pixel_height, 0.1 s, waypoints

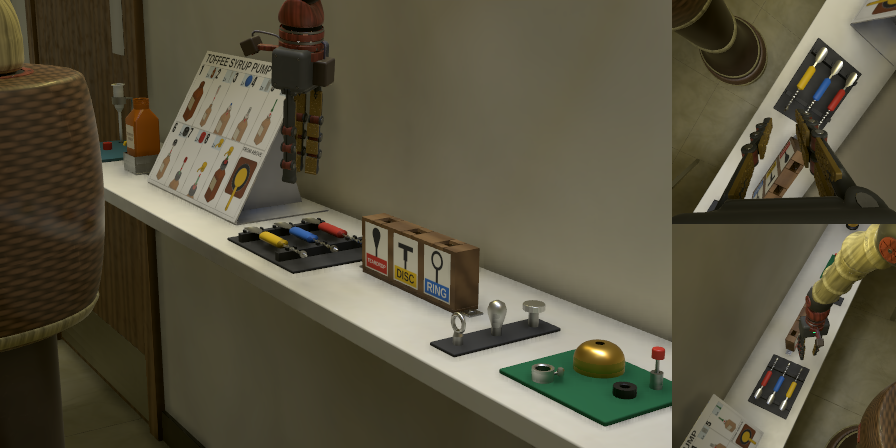R -61 315 1562, -6 99 16, 39 -12 91, 38. Camera 482, 0 25 97, 100 1 0

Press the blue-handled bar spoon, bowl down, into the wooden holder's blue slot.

R298171146502519505500
